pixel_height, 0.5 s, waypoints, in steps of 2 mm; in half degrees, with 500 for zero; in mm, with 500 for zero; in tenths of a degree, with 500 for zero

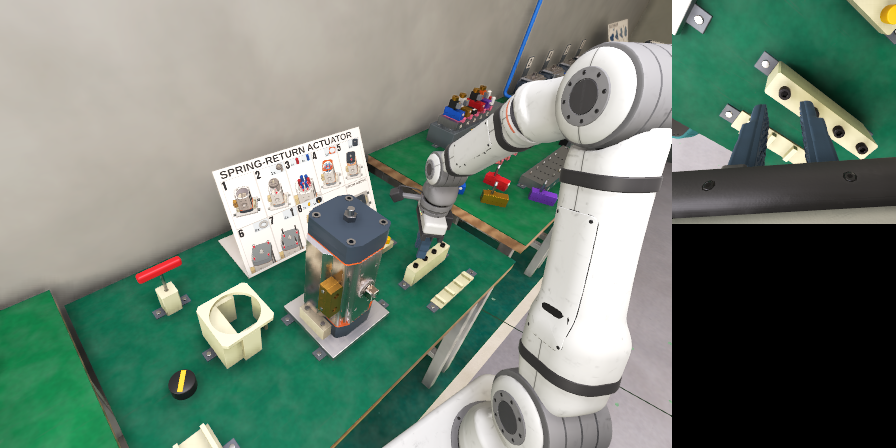R 254 595 628, 0 100 0, 8 0 100, 26. Base. Camera 1451, 5 65 76, 100 -8 0

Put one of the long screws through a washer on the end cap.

R415262403500496500500
